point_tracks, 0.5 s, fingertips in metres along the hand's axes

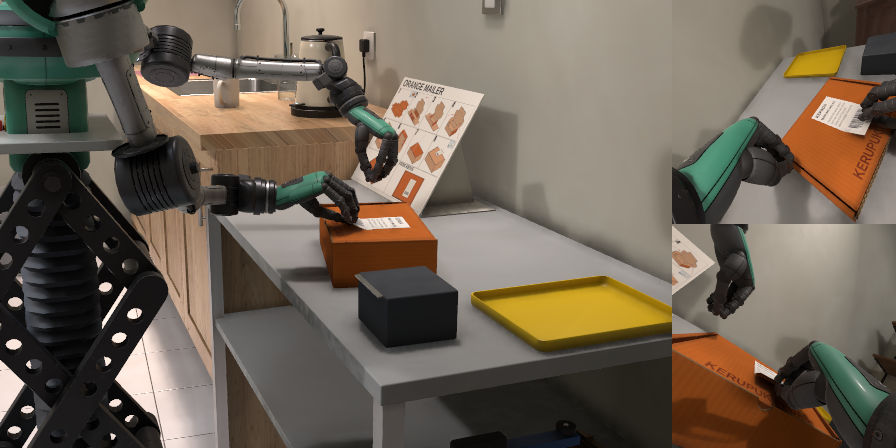R 22 -14 1511, 75 61 25, 65 -74 -16, 0, tips 15 41 124, 22 52 125, 4 54 124, -12 52 121, -28 50 109. L 71 -95 1656, -8 99 7, -92 -10 38, 0, tips 15 -41 124, 21 -51 126, 5 -50 125, -13 -51 122, -27 -53 110. Base. Camera 1249, 0 -96 -26
0: (295.7, 173.2, 1.482)
1: (343.8, 219.5, 1.513)
2: (351.2, 211.1, 1.510)
3 thumb: (0.015, 0.041, 0.124)
4 index: (0.022, 0.052, 0.125)
5 middle: (0.004, 0.054, 0.124)
6 ring: (-0.012, 0.052, 0.121)
7 little: (-0.028, 0.050, 0.109)
10: (376.9, 112.5, 1.647)
11: (366.8, 174.0, 1.660)
12: (376.4, 174.8, 1.652)
13 thumb: (0.015, -0.041, 0.124)
14 index: (0.021, -0.051, 0.126)
15 middle: (0.005, -0.050, 0.125)
16 ring: (-0.013, -0.051, 0.122)
17 little: (-0.027, -0.053, 0.110)
base: (0.000, 0.000, 0.000)

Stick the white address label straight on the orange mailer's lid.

0: (296.2, 173.3, 1.482)
1: (344.1, 219.7, 1.513)
2: (351.5, 211.4, 1.510)
3 thumb: (0.017, 0.054, 0.120)
4 index: (0.020, 0.044, 0.122)
5 middle: (0.004, 0.051, 0.123)
6 ring: (-0.011, 0.049, 0.120)
10: (384.2, 116.0, 1.592)
11: (373.8, 179.2, 1.612)
12: (383.1, 180.4, 1.602)
13 thumb: (0.015, -0.044, 0.123)
14 index: (0.021, -0.048, 0.125)
15 middle: (0.004, -0.048, 0.124)
17 little: (-0.027, -0.054, 0.110)
